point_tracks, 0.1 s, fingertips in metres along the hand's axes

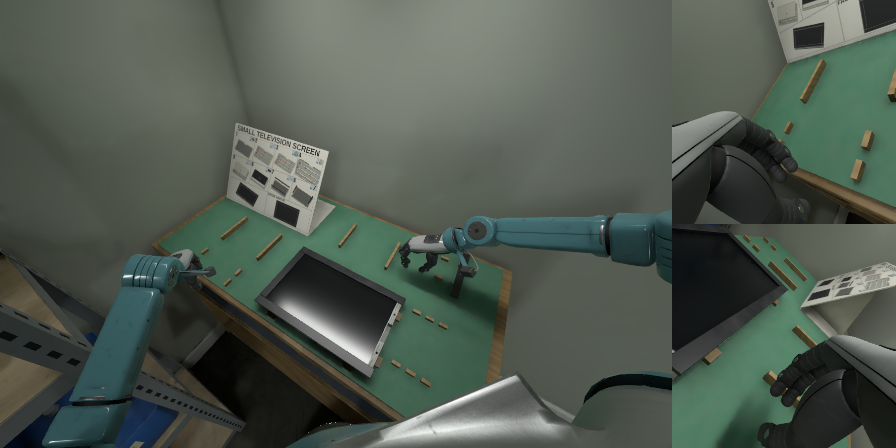R 228 120 707, -3 69 72, -85 -39 35, 28, tips 15 26 124, 24 68 125, 7 68 125. L -374 148 656, -2 67 74, 45 67 -59, 28, tips 15 -25 124, 24 -68 125, 7 -68 126. Base. Head -17 45. Camera 663, 0 -70 -71
0: (425.7, 237.6, 0.620)
1: (421.5, 268.2, 0.698)
2: (405.7, 260.8, 0.715)
3 thumb: (0.015, 0.026, 0.124)
4 index: (0.024, 0.068, 0.125)
5 middle: (0.007, 0.068, 0.125)
10: (175.7, 251.8, 0.567)
11: (197.4, 285.0, 0.642)
12: (195.5, 270.8, 0.670)
13 thumb: (0.015, -0.025, 0.124)
14 index: (0.024, -0.068, 0.125)
15 middle: (0.007, -0.068, 0.126)
base: (0.000, 0.000, 0.000)
head: (-0.297, 0.793)

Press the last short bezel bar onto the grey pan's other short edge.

0: (450.2, 237.5, 0.622)
1: (443.2, 268.0, 0.700)
2: (427.0, 260.6, 0.716)
5 middle: (0.007, 0.069, 0.125)
10: (175.9, 251.7, 0.567)
11: (197.5, 285.0, 0.642)
12: (195.6, 270.7, 0.670)
13 thumb: (0.015, -0.026, 0.124)
14 index: (0.024, -0.069, 0.126)
head: (-0.296, 0.793)
